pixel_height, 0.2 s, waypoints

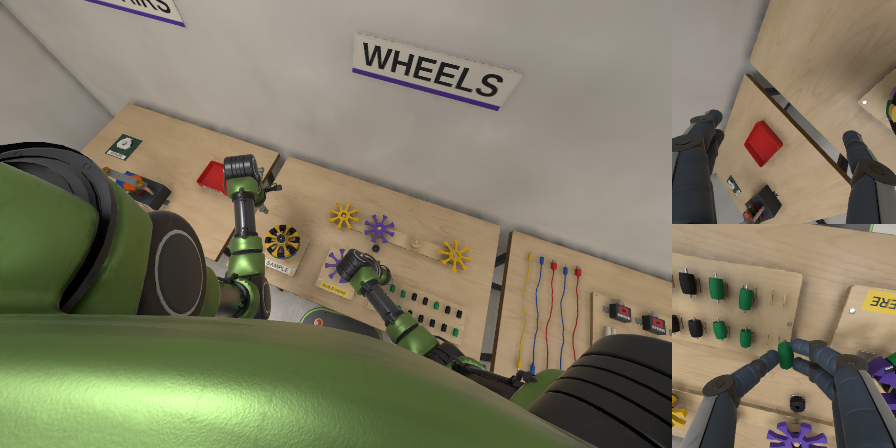R 148 959 193, 13 99 1, -98 13 13, 11, tips 0 -13 145, 12 16 147, -12 15 147. L -264 817 489, -8 83 55, 12 56 -82, 126, tips 0 75 145, 12 -74 147, -12 -74 147. Base. Camera 1033, 0 91 40, 100 0 0

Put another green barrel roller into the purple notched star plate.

R354278121511417504489t500508497i500493498m500493498 L261190216 B500500500
